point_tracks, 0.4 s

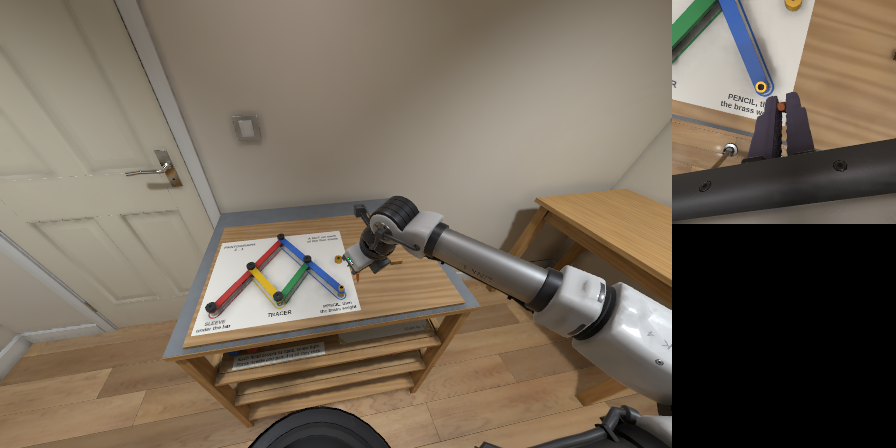R 56 107 564, -19 51 84, 82 -39 42, 7. Base. Camera 1372, 0 -79 -62
0: (372.9, 245.2, 0.463)
1: (352.9, 267.9, 0.558)
2: (361.2, 263.0, 0.570)
base: (0.000, 0.000, 0.000)

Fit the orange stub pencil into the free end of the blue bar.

0: (364.5, 256.3, 0.461)
1: (344.9, 277.4, 0.555)
2: (350.8, 273.0, 0.565)
